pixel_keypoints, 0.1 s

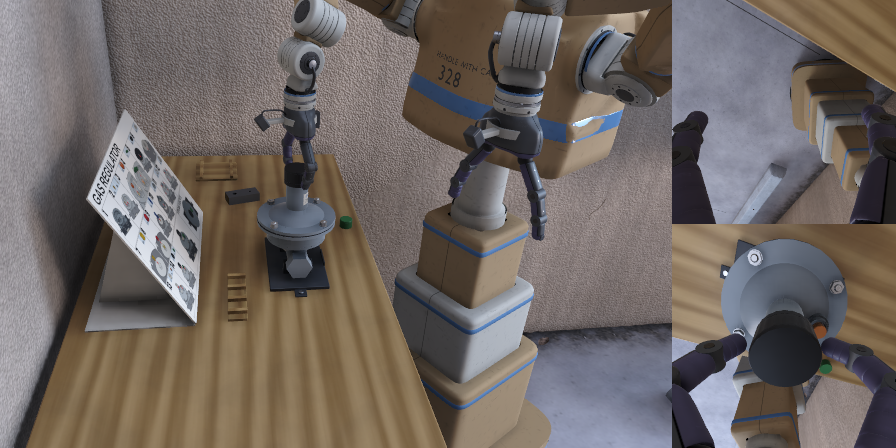R -76 -92 1185, -6 87 50, -42 -47 77, 60, tips 0 -38 138, 0 38 139. L 227 -22 858, -5 87 50, -63 -41 66, 126, tips 0 75 146, 0 -74 147. Base. Camera 714, 5 -87 -49

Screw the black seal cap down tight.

R463342500476437511447420490t500500500i500500500 L673358500 B500500500
